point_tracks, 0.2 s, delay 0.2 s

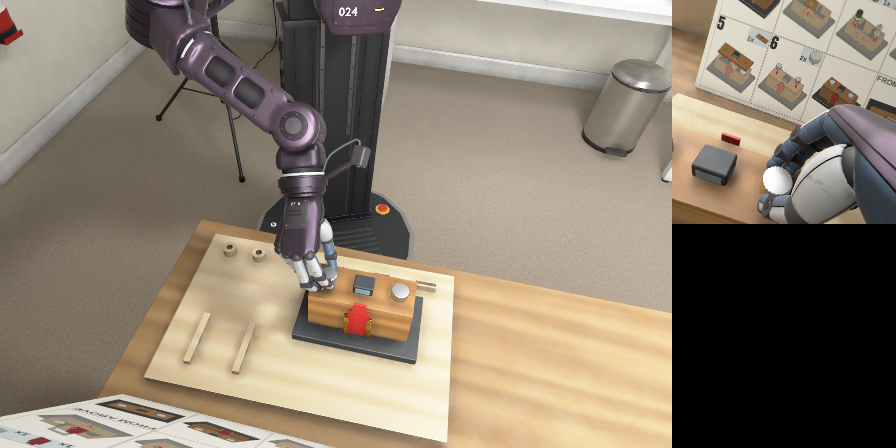R -12 71 677, 33 74 58, -34 67 -66, 18, tips 12 22 104, 20 52 106, 6 54 105, -8 36 48, -18 35 44. Camera 649, 4 -69 -73
0: (293.1, 208.0, 0.608)
1: (331.3, 264.2, 0.690)
2: (321.4, 284.8, 0.665)
3: (0.012, 0.022, 0.104)
4: (0.020, 0.052, 0.106)
5: (0.006, 0.054, 0.105)
6: (-0.008, 0.036, 0.048)
7: (-0.018, 0.035, 0.044)

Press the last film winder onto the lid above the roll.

0: (292.3, 206.9, 0.604)
1: (332.1, 260.9, 0.690)
2: (319.7, 286.7, 0.658)
3: (0.012, 0.017, 0.104)
4: (0.020, 0.057, 0.106)
5: (0.006, 0.058, 0.105)
7: (-0.018, 0.034, 0.044)
